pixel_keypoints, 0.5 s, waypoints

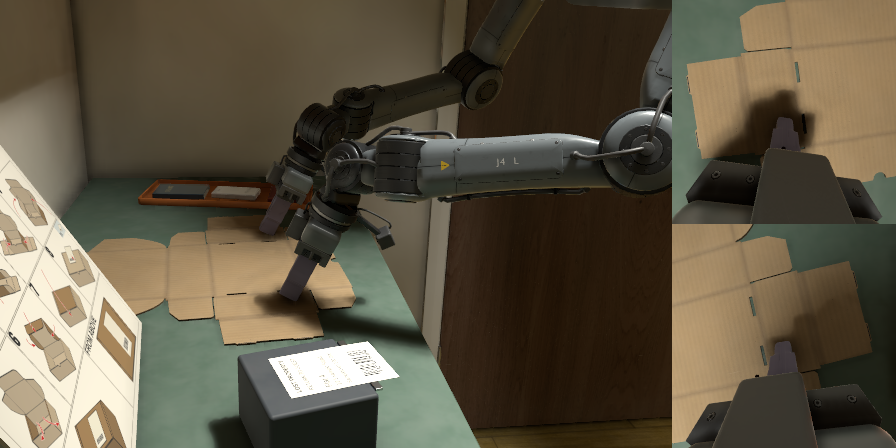R -124 5 1258, -47 85 22, -16 -32 93, 0. L -65 96 1002, -44 83 33, 9 -32 94, 0. Base. Camera 1242, 2 -94 -33

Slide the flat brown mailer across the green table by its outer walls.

R488422510464512511462505515 L515500512484597514482608510 B500500500
